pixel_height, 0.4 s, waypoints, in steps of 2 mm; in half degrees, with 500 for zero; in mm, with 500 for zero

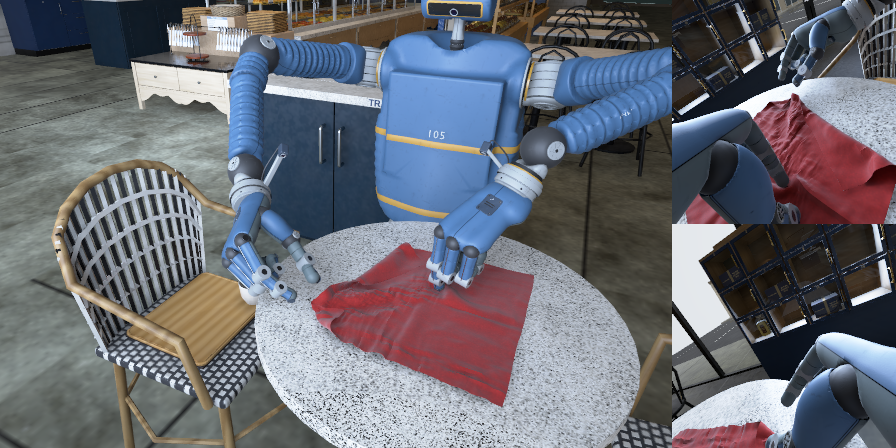R -67 527 739, 70 53 -47, -53 -5 -85, 28, tips 27 37 198, 28 112 199, 11 70 119, -19 65 106. L 245 569 823, -9 99 11, 78 0 62, 15, tips 27 -45 198, 28 -103 200, 11 -69 118, -18 -65 104. Camera 1345, 0 48 88, 100 -1 0

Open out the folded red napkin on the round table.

R299270420523506530500t500500500i500500500m500500499r500500500 L449276387499500501499t500499500i500501500m500500500r500500500
